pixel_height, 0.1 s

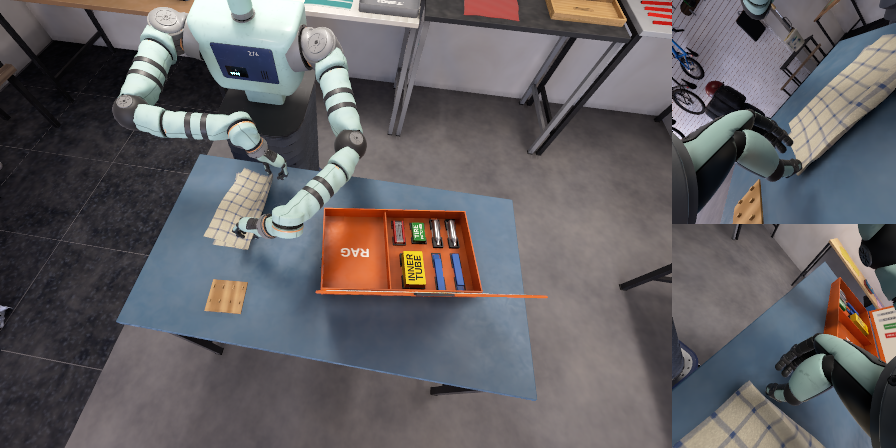R -184 822 649, -18 98 4, 96 18 -20, 20, tips 13 23 104, 18 56 105, 4 56 105. L -235 820 423, -23 97 4, 95 24 -19, 20, tips 13 -23 104, 18 -56 105, 4 -56 105. Base. Camera 879, 2 87 49, 100 -2 0

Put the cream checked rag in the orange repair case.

R272170071499505499513t500491500i500509500m500508500 L247230079501499500512t500508500i500492500m500492500 B500500500
